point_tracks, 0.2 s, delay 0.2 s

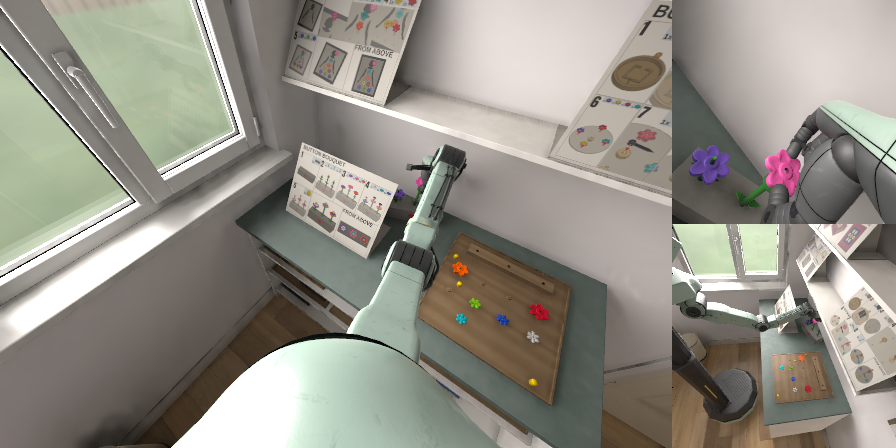R 332 -153 944, 3 56 83, 25 -81 53, 22, tips 23 28 128, 23 84 130, 8 54 76, -13 51 68. Base. Camera 1618, 0 -64 -77
0: (430.9, 158.9, 0.844)
1: (421.3, 187.2, 0.932)
2: (422.0, 179.3, 0.955)
3: (0.023, 0.028, 0.128)
4: (0.023, 0.084, 0.130)
5: (0.008, 0.054, 0.076)
6: (-0.013, 0.051, 0.068)
base: (0.000, 0.000, 0.000)

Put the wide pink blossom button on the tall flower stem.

0: (430.4, 160.8, 0.849)
1: (421.0, 187.3, 0.941)
2: (421.5, 182.2, 0.956)
3: (0.023, 0.034, 0.127)
4: (0.023, 0.077, 0.128)
6: (-0.013, 0.051, 0.067)
